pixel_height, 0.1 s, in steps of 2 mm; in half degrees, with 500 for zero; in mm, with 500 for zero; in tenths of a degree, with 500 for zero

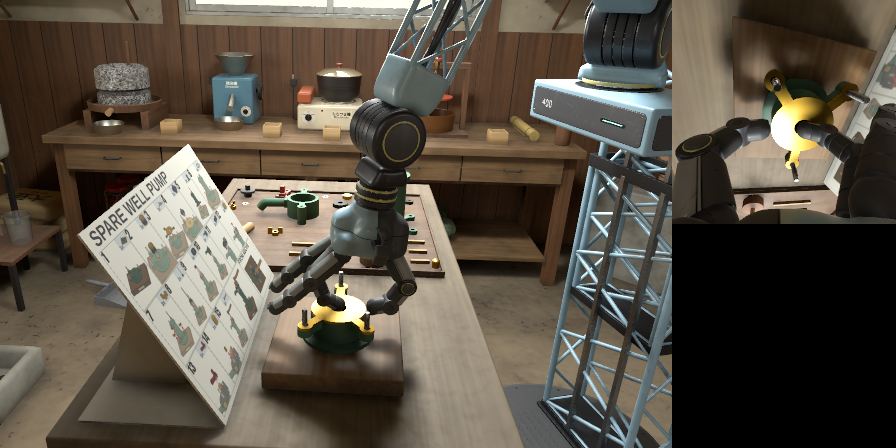R 38 441 742, -12 99 0, -99 -12 -5, 32, tips 0 -29 158, 30 121 160, 0 27 160, -30 123 158. Base. Camera 1392, 1 37 93, 100 -2 0

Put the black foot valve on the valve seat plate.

R354306478500500500498t500502500i500503497m500499500r500502499 B500500500
